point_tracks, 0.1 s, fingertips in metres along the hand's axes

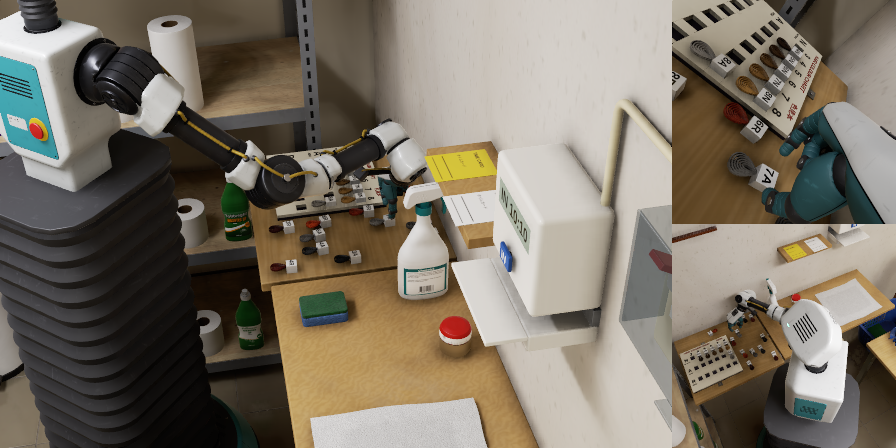R 122 -40 2150, 3 78 62, -22 -60 77, 22, tips 15 21 124, 15 73 125, 7 44 74, -10 40 66, -21 39 60. Base. Camera 2092, -5 -81 -58
0: (387.8, 163.1, 2.075)
1: (390.0, 211.1, 2.133)
2: (385.1, 200.4, 2.166)
3 thumb: (0.015, 0.021, 0.124)
4 index: (0.015, 0.073, 0.125)
5 middle: (0.007, 0.044, 0.074)
6 ring: (-0.010, 0.040, 0.066)
7 little: (-0.021, 0.039, 0.060)
base: (0.000, 0.000, 0.000)

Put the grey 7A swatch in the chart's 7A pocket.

0: (388.4, 165.6, 2.078)
1: (390.6, 213.5, 2.136)
2: (385.8, 202.9, 2.169)
5 middle: (0.007, 0.044, 0.073)
7 little: (-0.021, 0.039, 0.059)
